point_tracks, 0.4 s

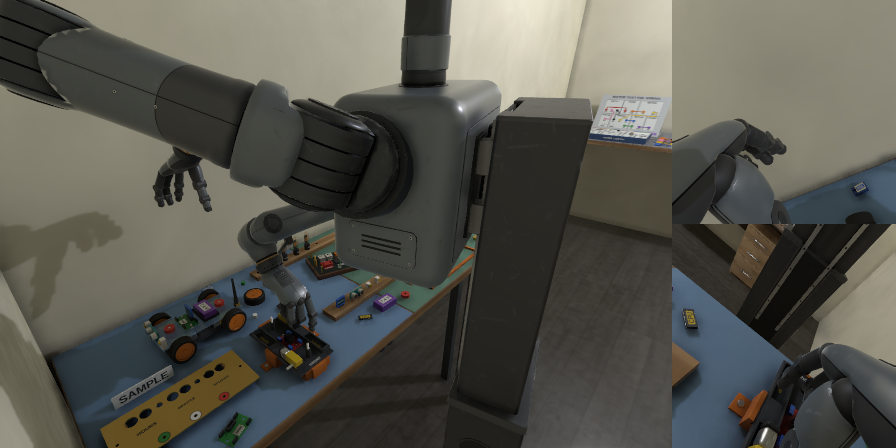R -94 227 870, 2 90 43, 71 29 -64, 48, tips 17 2 123, 27 89 125, 6 44 74, -13 40 66. L -344 -52 860, 3 91 42, 86 19 -48, 96, tips 17 13 122, 29 -106 123, 6 -107 125, -18 -107 121. Base. Camera 632, -4 -91 -42
0: (292.0, 276.0, 0.818)
1: (286.5, 312.0, 0.891)
2: (304.8, 325.0, 0.848)
3: (0.017, 0.002, 0.123)
4: (0.027, 0.089, 0.125)
5: (0.006, 0.044, 0.074)
6: (-0.013, 0.040, 0.066)
10: (178.0, 150.7, 0.809)
11: (205.9, 205.2, 0.832)
12: (173.1, 197.2, 0.888)
13: (0.017, 0.013, 0.122)
14: (0.029, -0.106, 0.123)
15: (0.006, -0.107, 0.125)
16: (-0.018, -0.107, 0.121)
base: (0.000, 0.000, 0.000)

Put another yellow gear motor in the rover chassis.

0: (293.0, 282.3, 0.826)
1: (288.4, 318.2, 0.897)
2: (306.1, 330.6, 0.855)
3: (0.016, 0.004, 0.124)
6: (-0.013, 0.040, 0.067)
10: (177.6, 151.1, 0.811)
11: (205.5, 205.5, 0.834)
12: (172.8, 197.6, 0.889)
